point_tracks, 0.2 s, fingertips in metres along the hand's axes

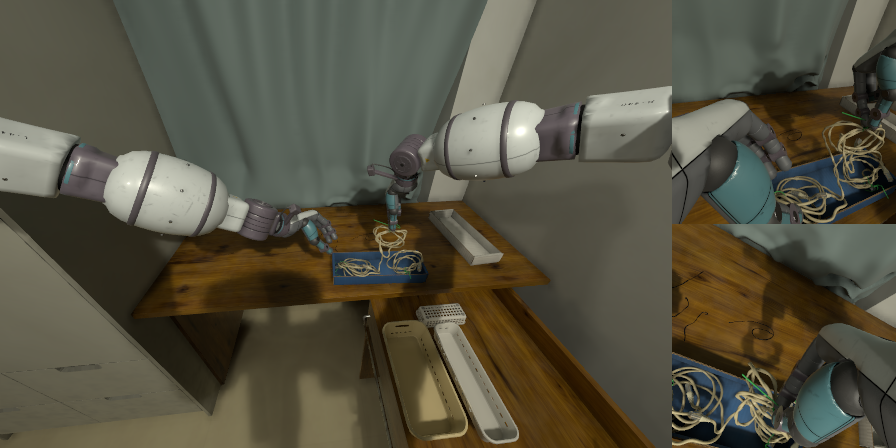R 191 3 754, 1 96 28, 16 -28 95, 0, tips 22 50 152, 26 66 154, 9 56 78. L -20 59 708, 64 66 38, -12 58 -81, 41, tips 21 -27 153, 30 -88 154, 6 -89 154. Base. Head 0 36. Camera 750, 0 -81 -58
0: (394.0, 188.0, 0.721)
1: (392.0, 224.6, 0.745)
2: (391.5, 222.9, 0.764)
3 thumb: (0.022, 0.050, 0.152)
4 index: (0.026, 0.066, 0.154)
5 middle: (0.009, 0.056, 0.078)
10: (302.2, 215.9, 0.662)
11: (327.3, 248.0, 0.683)
12: (330.0, 235.6, 0.732)
13 thumb: (0.021, -0.027, 0.153)
14 index: (0.030, -0.088, 0.154)
15 middle: (0.006, -0.089, 0.154)
base: (0.000, 0.000, 0.000)
head: (0.002, 0.620)

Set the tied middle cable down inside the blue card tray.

0: (397.8, 189.8, 0.720)
1: (390.4, 225.9, 0.745)
2: (391.2, 224.5, 0.763)
3 thumb: (0.023, 0.058, 0.149)
4 index: (0.027, 0.059, 0.151)
10: (302.4, 215.8, 0.662)
11: (327.4, 247.9, 0.684)
12: (330.1, 235.6, 0.732)
14 index: (0.030, -0.089, 0.154)
